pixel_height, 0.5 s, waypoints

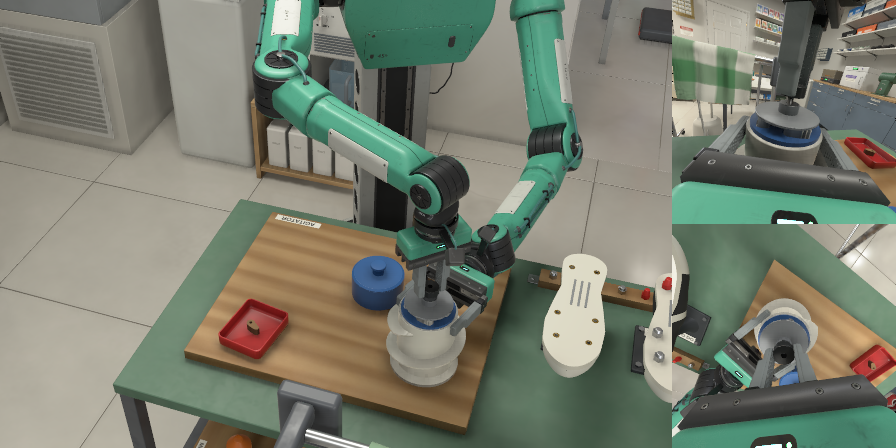R 149 976 1004, 1 100 0, -92 1 -40, 29. L 151 1043 1006, -63 0 -78, -78 0 63, 98. Base. Camera 1184, 0 64 77, 100 1 0

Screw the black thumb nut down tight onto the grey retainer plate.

R429288199500535500490 L428313140500500499482 B500500500
